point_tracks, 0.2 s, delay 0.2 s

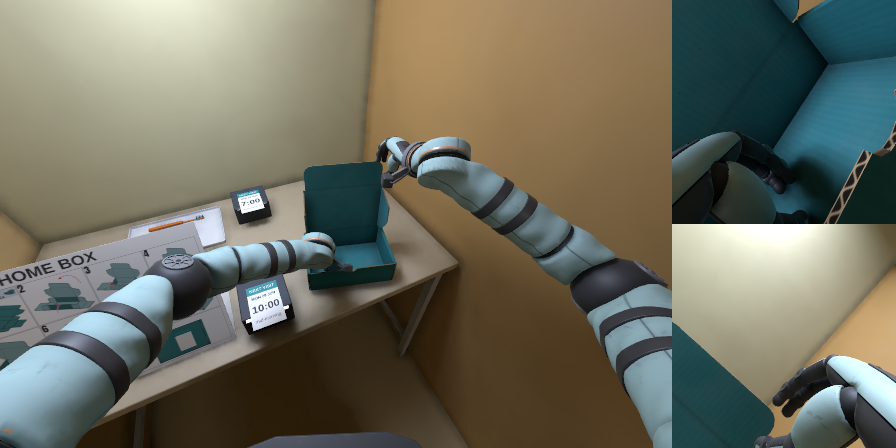R 110 -133 598, -21 29 93, -14 -95 27, 29, tips 12 18 105, 18 61 105, 4 60 105. L -21 122 783, 0 71 70, -13 69 -71, 25, tips 11 -21 103, 18 -59 105, 3 -59 105. Base. Head -2 40. Camera 1441, 0 -73 -69
0: (406.2, 133.7, 0.486)
1: (384.2, 175.2, 0.591)
2: (380.3, 156.2, 0.605)
3: (0.012, 0.018, 0.105)
4: (0.018, 0.061, 0.105)
5: (0.004, 0.060, 0.105)
10: (327.5, 236.5, 0.699)
11: (327.0, 269.2, 0.767)
12: (329.2, 257.4, 0.799)
13: (0.011, -0.021, 0.103)
14: (0.018, -0.059, 0.105)
15: (0.003, -0.059, 0.105)
base: (0.000, 0.000, 0.000)
head: (-0.034, 0.695)

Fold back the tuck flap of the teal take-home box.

0: (396.2, 121.2, 0.489)
1: (380.1, 163.8, 0.598)
2: (374.7, 145.0, 0.610)
3: (0.013, 0.018, 0.105)
4: (0.018, 0.060, 0.105)
5: (0.003, 0.060, 0.105)
10: (326.7, 240.7, 0.710)
11: (326.3, 272.7, 0.778)
12: (328.5, 260.7, 0.810)
13: (0.013, -0.021, 0.104)
14: (0.018, -0.059, 0.106)
15: (0.003, -0.060, 0.105)
